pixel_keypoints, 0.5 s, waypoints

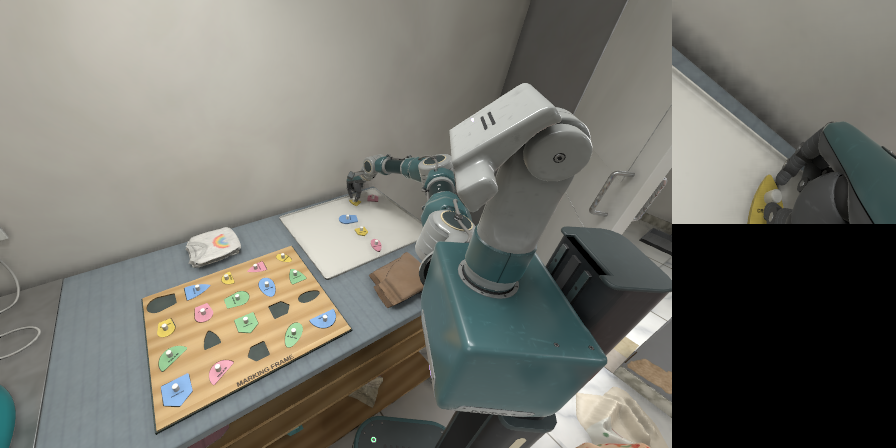R 79 -119 1340, 0 80 60, -57 -49 66, 9, tips 15 29 124, 16 64 126, 6 43 73, -10 40 66, -21 39 59. Base. Camera 735, 2 -80 -60

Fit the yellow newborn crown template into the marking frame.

R518423502518461505516458498t500507500i501490500m500500501r500500501l500500501 B500500500
